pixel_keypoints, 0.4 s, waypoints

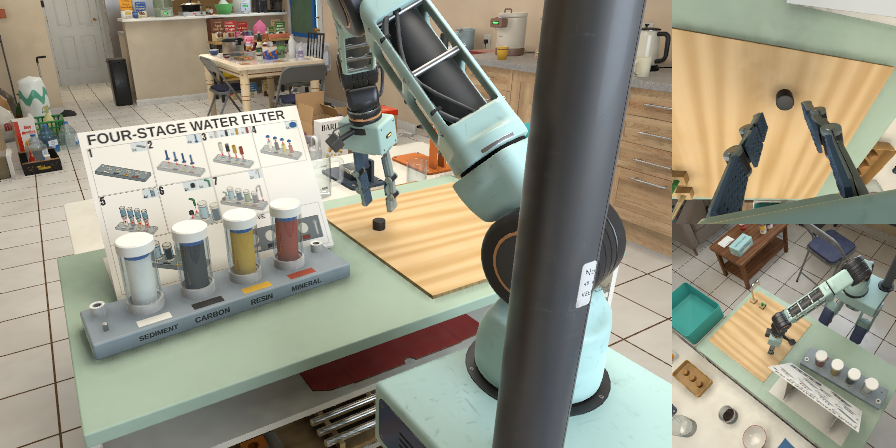R 89 -55 1138, 18 81 56, -80 -22 57, 50. Base. Camera 483, -2 -92 -39

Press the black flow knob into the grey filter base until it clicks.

R533391506555469508527460507 B500500500
